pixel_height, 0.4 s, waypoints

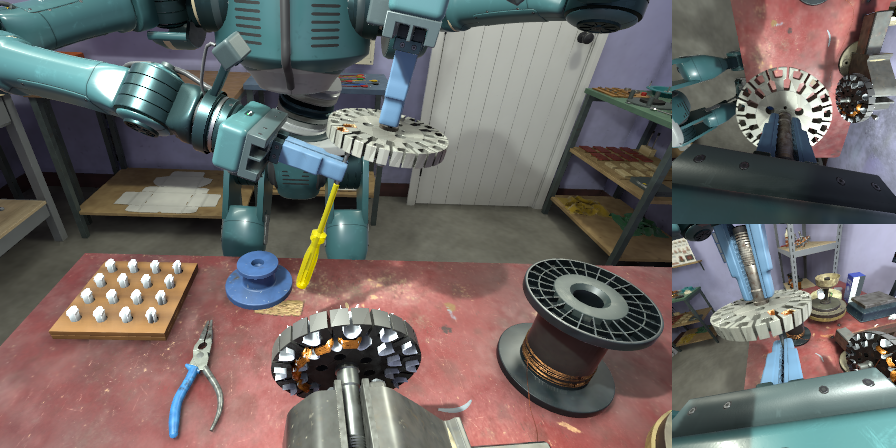R 7 174 394, 95 29 -9, -8 -5 -100, 3. L 66 112 411, -13 99 2, -23 -2 -97, 17. Base. Camera 432, 2 53 85, 100 -4 0

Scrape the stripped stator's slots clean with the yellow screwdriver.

R338154274500500500497 L391105325500500501483 B500500500
